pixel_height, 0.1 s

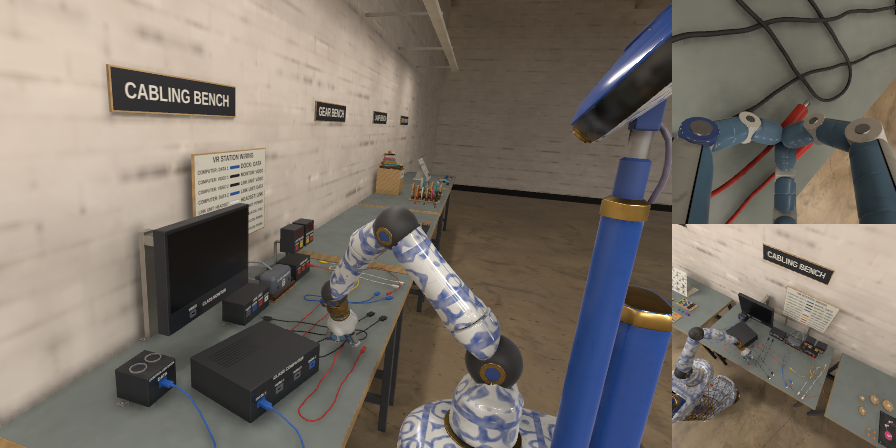R 73 666 1168, 21 84 50, 96 -27 6, 2, tips 0 -10 133, 6 3 130, -8 6 133. Base. Camera 702, 1 24 97, 100 -6 0

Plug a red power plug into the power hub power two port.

R347330064501499499498t500510493i490495493m513491489
